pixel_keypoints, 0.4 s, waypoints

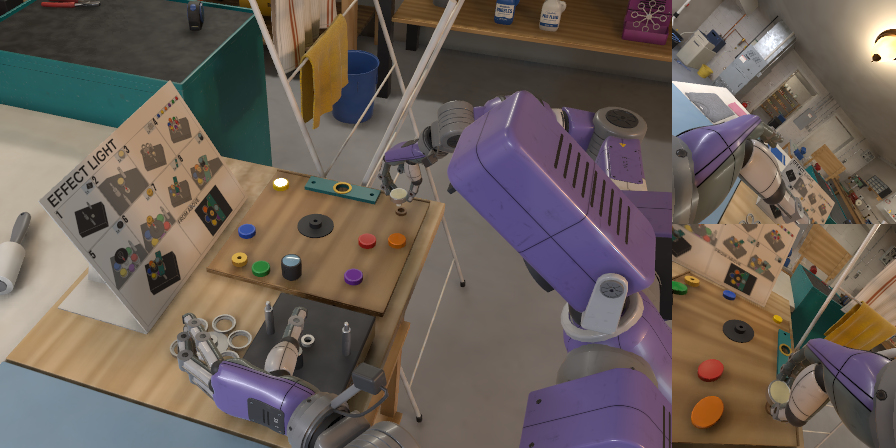R 132 -66 1502, 0 77 64, -77 -40 49, 29, tips 15 24 124, 24 69 125, 7 67 125, -10 42 56. L -97 105 783, -15 -57 81, 99 -8 14, 96, tips 15 12 123, 21 -106 124, 4 -106 125, -13 -107 122. Base. Camera 986, -1 -77 -64

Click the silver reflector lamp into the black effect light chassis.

R548408441551487447538477442t504533488i498482495m499485494r500500500 L416773500 B500500500
